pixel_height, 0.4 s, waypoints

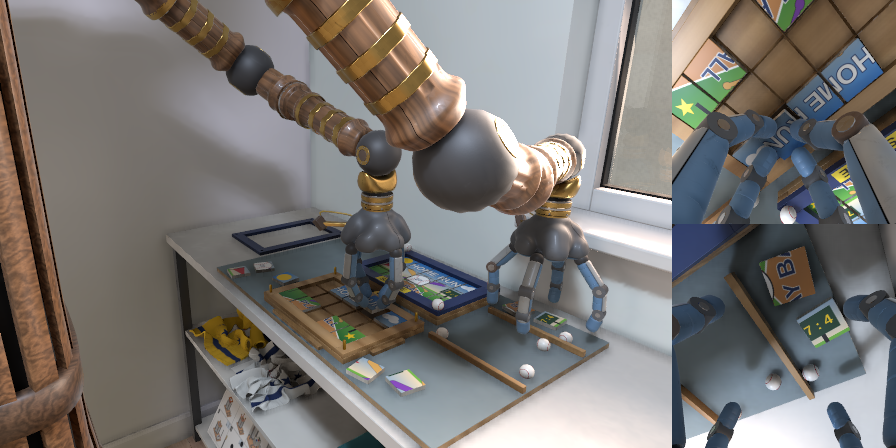R 384 425 810, -2 100 -7, 77 -3 -63, 159, tips 0 -90 179, 89 0 178, 0 89 179, -89 0 179. L 77 425 864, 0 100 1, -58 -1 82, 27, tips 0 22 178, 25 1 179, 0 -24 179, -25 1 179. Base. Camera 488, 0 31 95, 100 0 0

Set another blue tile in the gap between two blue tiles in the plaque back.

R538311054501500499501t500500500i500500500m500500500r500500500 L373296058499504499485t500485492i475499486m500525486r525500486 B500500500
